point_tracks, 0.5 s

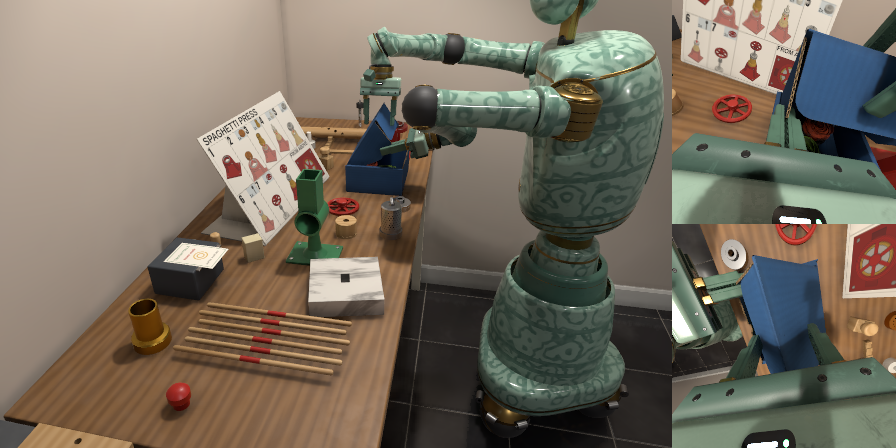R 126 -301 1439, -1 93 36, -97 -10 23, 64. L 138 -208 1391, -91 20 35, 21 -51 83, 2. Base. Camera 659, -3 -86 -50
0: (380.1, 76.9, 1.395)
1: (392.7, 120.4, 1.429)
2: (364.2, 119.0, 1.448)
10: (425.8, 137.8, 1.349)
11: (384.6, 147.6, 1.400)
12: (383.6, 150.7, 1.382)
base: (0.000, 0.000, 0.000)

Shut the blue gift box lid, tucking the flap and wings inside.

0: (378.5, 78.4, 1.399)
1: (389.1, 121.7, 1.435)
2: (364.6, 120.4, 1.451)
10: (425.8, 137.9, 1.350)
11: (384.6, 147.3, 1.401)
12: (383.6, 150.6, 1.382)
